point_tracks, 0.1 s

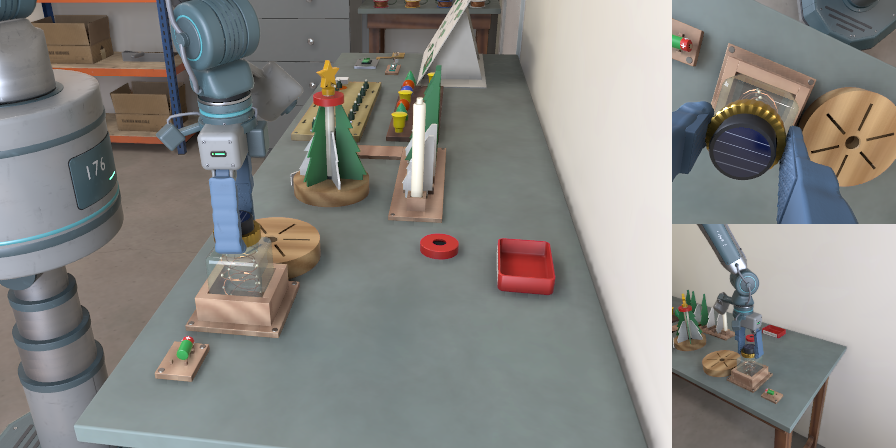R -124 -4 868, 4 86 51, 7 -51 85, 58. Base. Camera 500, -3 -89 -45
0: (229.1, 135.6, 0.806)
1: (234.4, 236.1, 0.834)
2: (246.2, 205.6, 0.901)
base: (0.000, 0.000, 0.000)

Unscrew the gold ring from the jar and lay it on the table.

0: (221.7, 135.8, 0.804)
1: (236.4, 233.5, 0.838)
2: (223.9, 209.1, 0.893)
